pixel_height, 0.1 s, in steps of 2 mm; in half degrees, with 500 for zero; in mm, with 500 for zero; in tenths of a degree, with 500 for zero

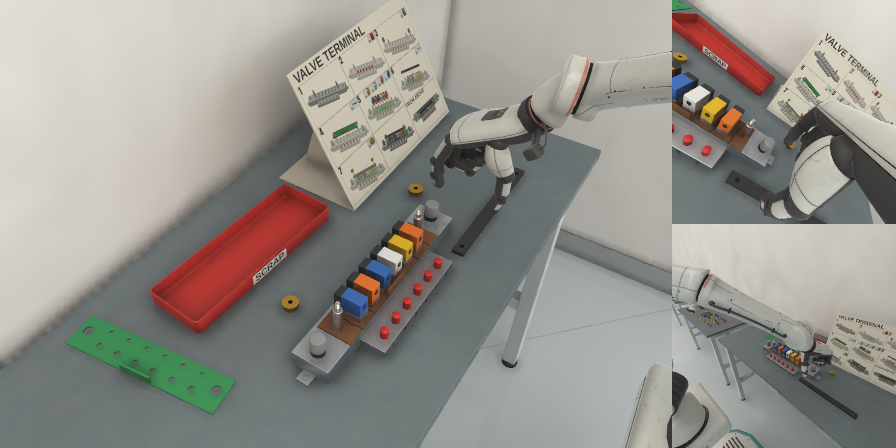R 232 768 884, -2 100 2, -82 -2 57, 60, tips 22 12 177, 21 124 178, 9 62 106, -14 57 93, -31 56 84. Base. Camera 1695, -1 69 72, 100 1 0

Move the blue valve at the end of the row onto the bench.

R448203464500500500487t500509500i500489500m500500499r500500500l500500500
